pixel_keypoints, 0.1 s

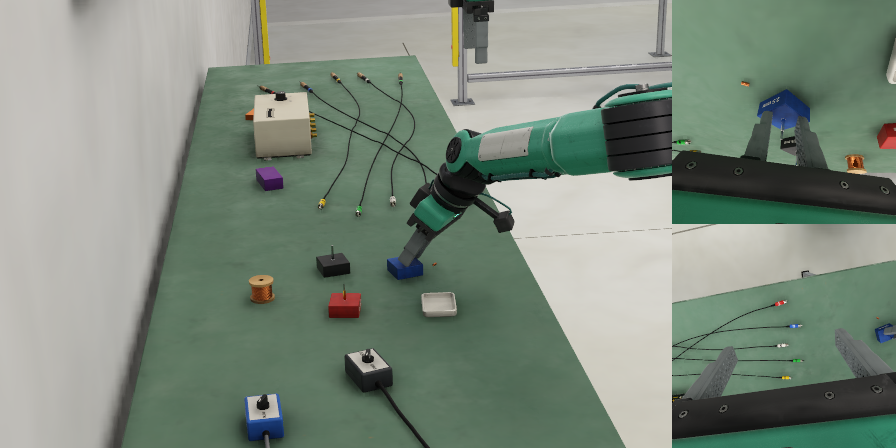R 245 -308 1971, 5 93 36, 5 36 -93, 110. L 121 47 1786, -42 70 57, -51 33 -79, 26. Camera 735, -5 -93 -36

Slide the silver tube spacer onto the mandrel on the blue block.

R637140500631226500644250500 L615446494572535494585520494
